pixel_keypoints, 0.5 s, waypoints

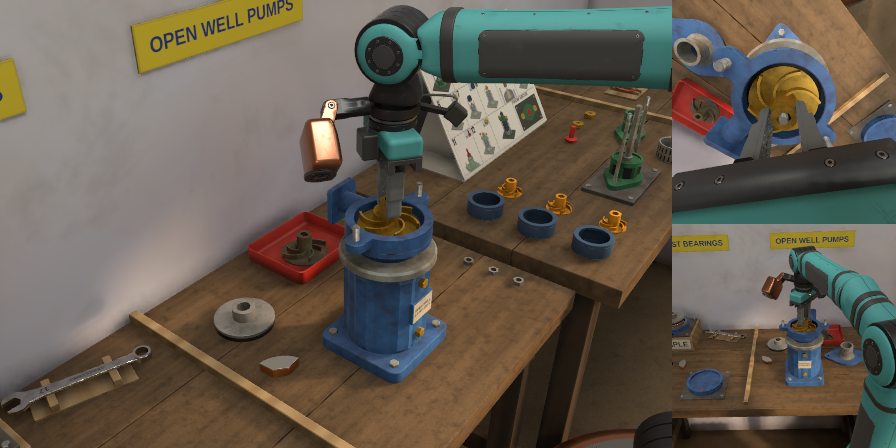R 75 -31 972, 0 85 53, 26 51 -82, 27. Camera 1480, -1 -85 -53

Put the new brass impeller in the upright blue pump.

R555355503549466491554476514
